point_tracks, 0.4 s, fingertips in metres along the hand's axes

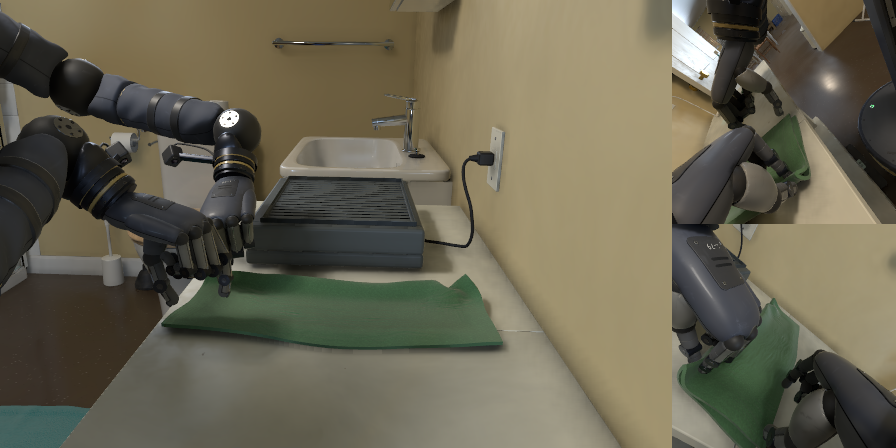R -167 80 634, 19 94 27, 98 -17 -10, 32, tips 15 14 124, 15 79 126, 6 44 74, -10 40 66, -21 39 60. L -158 70 748, 9 98 18, 9 -19 98, 0, tips 15 -37 125, 17 -53 126, 6 -45 63, -10 -42 56, -22 -42 51. Camera 314, 1 -96 -29
0: (168.4, 193.9, 0.602)
1: (175.5, 293.0, 0.637)
2: (217.0, 286.2, 0.632)
3 thumb: (0.015, 0.014, 0.124)
4 index: (0.015, 0.079, 0.126)
5 middle: (0.006, 0.044, 0.074)
6 ring: (-0.010, 0.040, 0.066)
7 little: (-0.021, 0.039, 0.060)
10: (211.9, 188.8, 0.726)
11: (225.2, 270.9, 0.757)
12: (221.0, 274.8, 0.738)
13 thumb: (0.015, -0.037, 0.125)
14 index: (0.017, -0.053, 0.126)
15 middle: (0.006, -0.045, 0.063)
16 ring: (-0.010, -0.042, 0.056)
17 little: (-0.022, -0.042, 0.051)

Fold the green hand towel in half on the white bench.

0: (168.2, 194.0, 0.601)
1: (175.3, 293.3, 0.637)
2: (216.9, 286.4, 0.631)
3 thumb: (0.015, 0.014, 0.125)
5 middle: (0.006, 0.043, 0.074)
10: (210.2, 184.1, 0.720)
11: (225.7, 263.6, 0.765)
12: (220.0, 270.3, 0.738)
13 thumb: (0.015, -0.029, 0.124)
14 index: (0.014, -0.067, 0.126)
15 middle: (0.006, -0.042, 0.073)
16 ring: (-0.010, -0.041, 0.064)
17 little: (-0.021, -0.040, 0.058)
